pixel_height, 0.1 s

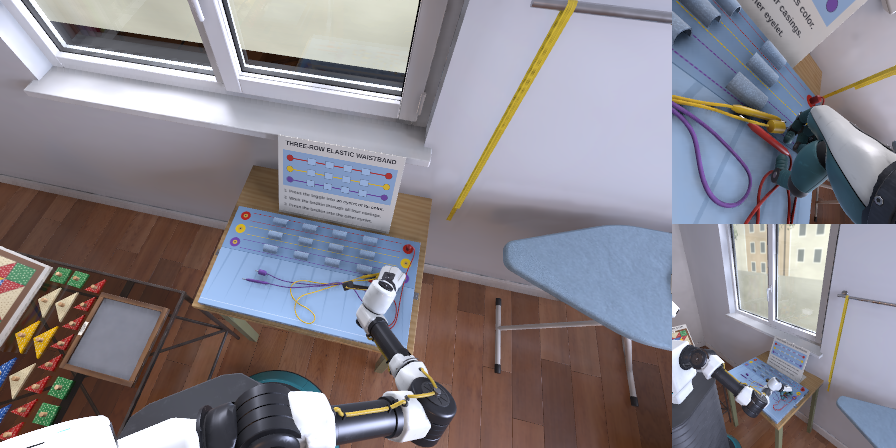R 166 1120 379, 20 98 -6, 29 0 96, 8, tips 17 31 107, 18 64 108, 6 43 74, -10 40 66, -21 39 59. Base. Camera 1118, -1 88 48, 100 1 0

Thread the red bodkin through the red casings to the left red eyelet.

R387286000500500500493t500505500i500495500m500500499r500500500l500500500 B500500500
